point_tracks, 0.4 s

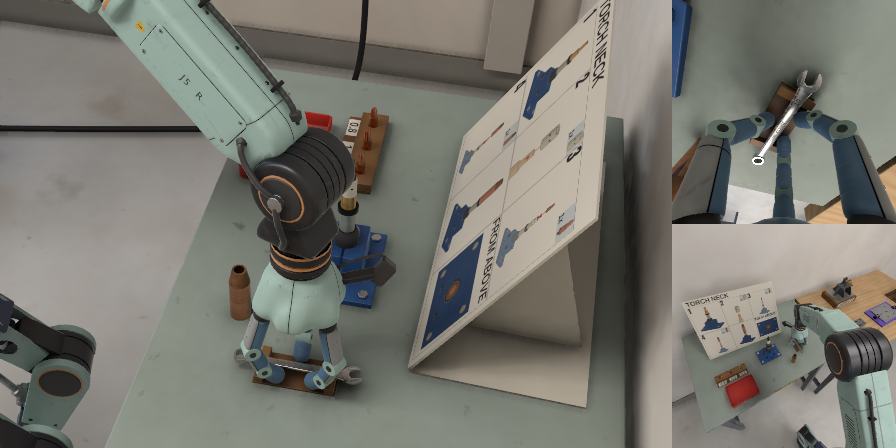R -41 151 1136, -4 77 64, -20 62 -76, 27, tips 0 -22 147, 18 10 147, -19 11 147. Camera 907, 4 -73 -68
0: (298.8, 282.4, 1.059)
1: (301.1, 349.2, 1.154)
2: (291.1, 381.2, 1.119)
3: (0.000, -0.022, 0.147)
4: (0.018, 0.010, 0.147)
5: (-0.019, 0.011, 0.147)

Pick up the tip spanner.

0: (298.9, 282.6, 1.059)
1: (298.6, 357.5, 1.145)
2: (293.9, 372.6, 1.128)
3: (0.000, -0.013, 0.147)
4: (0.011, 0.007, 0.147)
5: (-0.011, 0.006, 0.147)
